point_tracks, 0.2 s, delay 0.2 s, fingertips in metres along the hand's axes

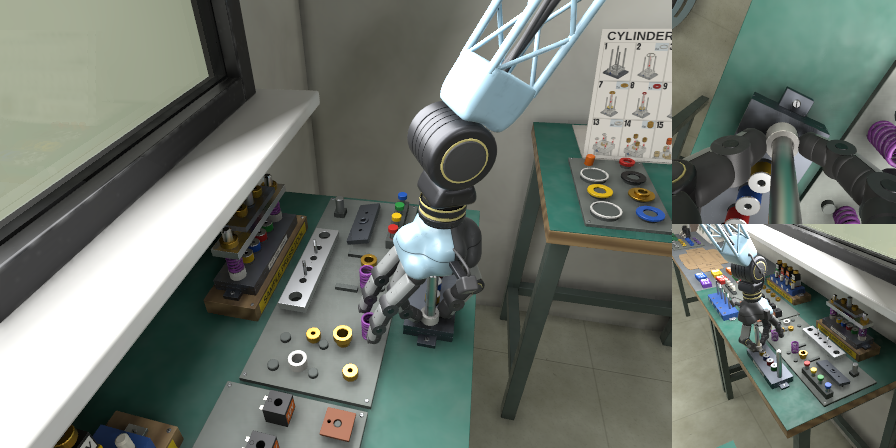R 144 130 682, 4 80 60, -99 12 -9, 23, tips 0 -25 175, 30 94 176, 0 21 178, -30 95 176. Camera 561, -7 -80 -60
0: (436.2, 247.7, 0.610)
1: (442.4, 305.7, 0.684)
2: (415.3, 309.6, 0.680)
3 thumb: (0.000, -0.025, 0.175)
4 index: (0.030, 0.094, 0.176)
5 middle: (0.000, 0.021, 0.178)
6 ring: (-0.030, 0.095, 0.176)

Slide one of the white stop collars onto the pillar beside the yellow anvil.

0: (436.4, 244.0, 0.604)
1: (443.3, 302.9, 0.678)
2: (414.5, 306.8, 0.674)
3 thumb: (0.000, -0.026, 0.175)
5 middle: (0.000, 0.022, 0.178)
6 ring: (-0.030, 0.094, 0.177)
